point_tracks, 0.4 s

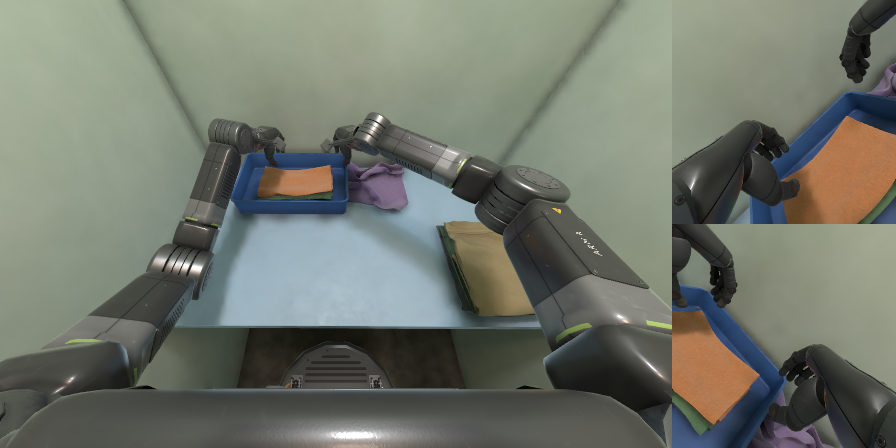R 19 -218 716, -9 37 93, -32 -89 33, 42, tips 14 19 124, 21 75 125, 4 75 125, -13 75 122, -28 78 109. L -186 -218 718, 6 36 93, -21 91 -35, 41, tips 15 -18 125, 21 -75 125, 4 -75 125, -13 -76 122, -28 -78 109. Base. Head 0 52. Camera 594, 0 -59 -81
0: (345.8, 125.9, 0.605)
1: (344.1, 162.6, 0.706)
2: (337.8, 147.3, 0.726)
3: (0.014, 0.019, 0.124)
4: (0.021, 0.075, 0.125)
5: (0.004, 0.075, 0.125)
6: (-0.013, 0.075, 0.122)
7: (-0.028, 0.078, 0.109)
10: (263.7, 126.4, 0.606)
11: (274.0, 163.0, 0.707)
12: (279.8, 147.5, 0.728)
13: (0.015, -0.018, 0.125)
14: (0.021, -0.075, 0.125)
15: (0.004, -0.075, 0.125)
16: (-0.013, -0.076, 0.122)
17: (-0.028, -0.078, 0.109)
base: (0.000, 0.000, 0.000)
head: (0.000, 0.906)

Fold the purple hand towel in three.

0: (374.3, 128.6, 0.588)
1: (369.6, 167.3, 0.684)
2: (360.9, 153.1, 0.707)
3: (0.015, 0.020, 0.124)
4: (0.021, 0.074, 0.125)
10: (294.3, 127.9, 0.592)
11: (299.4, 166.7, 0.688)
12: (306.2, 151.6, 0.712)
13: (0.015, -0.019, 0.125)
14: (0.021, -0.076, 0.125)
17: (-0.028, -0.077, 0.109)
